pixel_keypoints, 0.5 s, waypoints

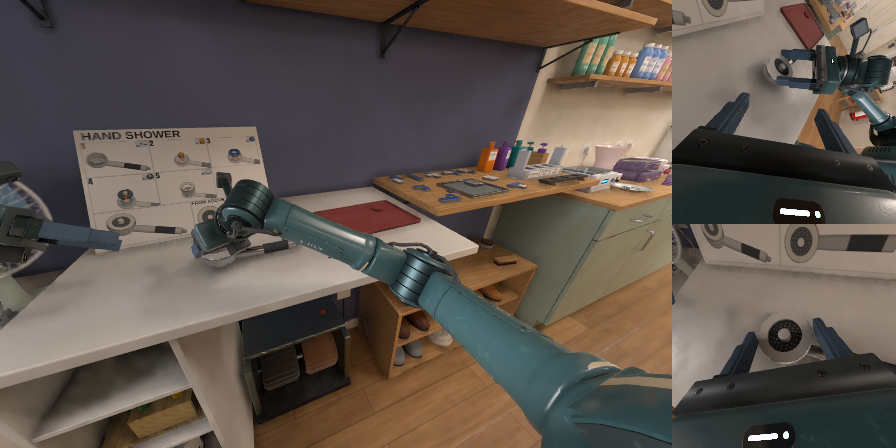R -256 43 488, -60 34 72, 64 -34 69, 77. L -377 29 373, 75 22 63, 66 -16 -73, 92. Base. Head -20 26. Camera 304, 0 -90 -45

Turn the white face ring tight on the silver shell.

R399494498358539488404510501 L160490499282508517280526500 B500500500 E500500
